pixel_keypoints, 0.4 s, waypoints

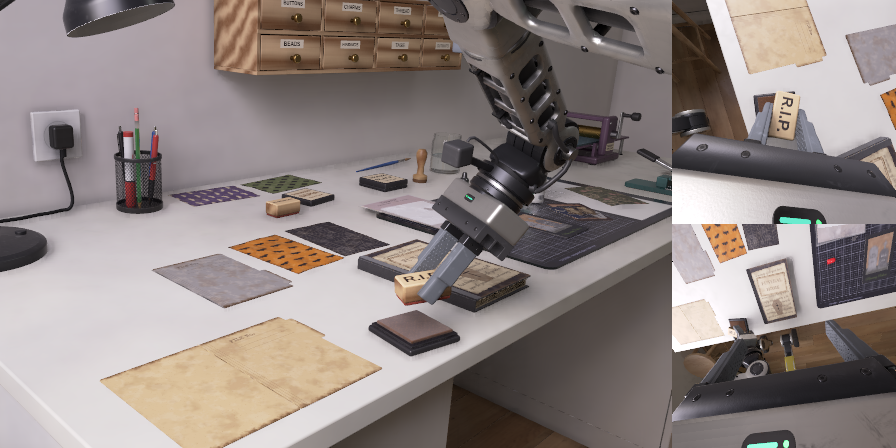R 199 -235 887, -5 96 29, 70 -17 69, 110. L 99 68 767, -62 78 8, -27 -31 91, 31. Camera 343, 5 -96 -29

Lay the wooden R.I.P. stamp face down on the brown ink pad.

R661111500622229500676231500 L660486506583595482589606519
